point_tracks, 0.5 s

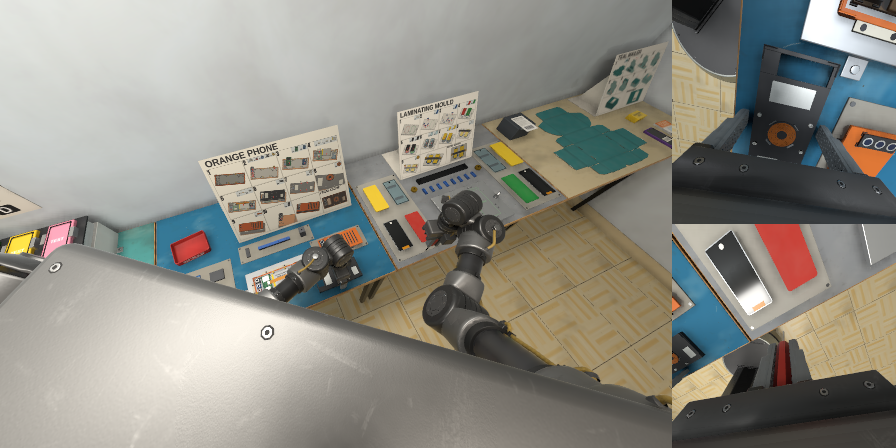R 328 64 778, 0 51 86, 99 -9 5, 16. L 6 185 856, 0 52 86, -38 -79 48, 94. Base. Camera 841, 0 -51 -86
0: (446.5, 223.9, 0.675)
1: (426.6, 242.3, 0.777)
2: (436.8, 241.3, 0.779)
10: (336.7, 260.4, 0.753)
11: (330.8, 259.3, 0.883)
12: (342.6, 286.7, 0.829)
base: (0.000, 0.000, 0.000)

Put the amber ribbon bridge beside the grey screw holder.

0: (446.5, 223.8, 0.675)
1: (428.8, 242.1, 0.777)
2: (434.6, 241.5, 0.778)
10: (332.2, 257.0, 0.722)
11: (326.8, 256.2, 0.852)
12: (338.8, 284.5, 0.798)
